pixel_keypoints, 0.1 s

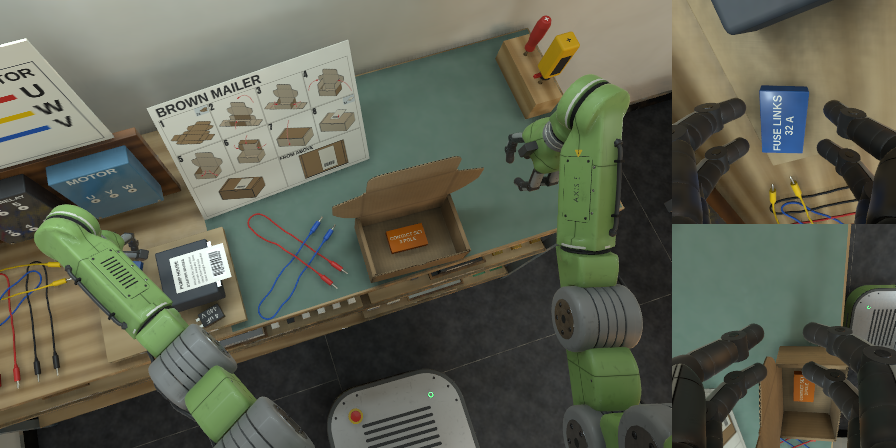R 365 -111 952, -2 23 97, 26 94 -21, 30, tips 18 -23 147, 18 23 147, -18 23 146, -18 -23 146. L -451 92 1034, -6 30 95, -5 95 -31, 60, tips 18 38 147, 18 -38 147, -18 -38 146, -18 37 147. Base. Camera 1092, 0 -31 -95

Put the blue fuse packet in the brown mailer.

R713378500680394501690433500t500499500i500501500m500501500r500499500 L266543501285590501292538500i500500500m500500500r500500500 B500500500
